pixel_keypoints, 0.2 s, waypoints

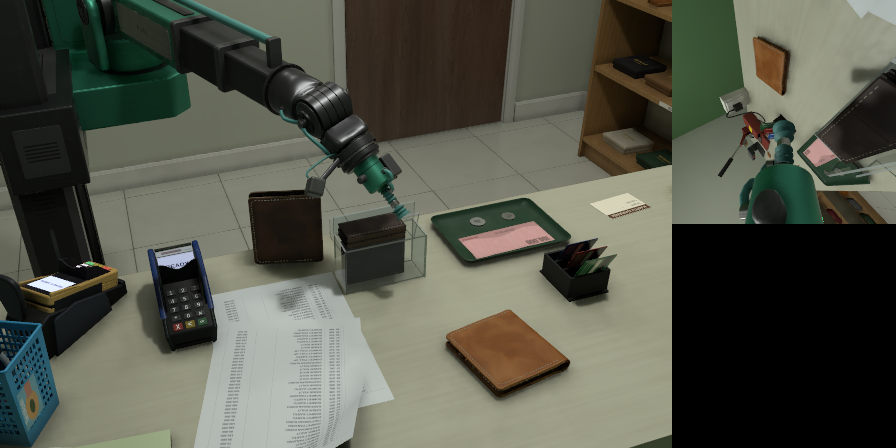R 98 -11 1065, 60 80 -6, -52 44 73, 40. Camera 696, -3 -85 -53

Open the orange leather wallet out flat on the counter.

R542407461600507476571526476
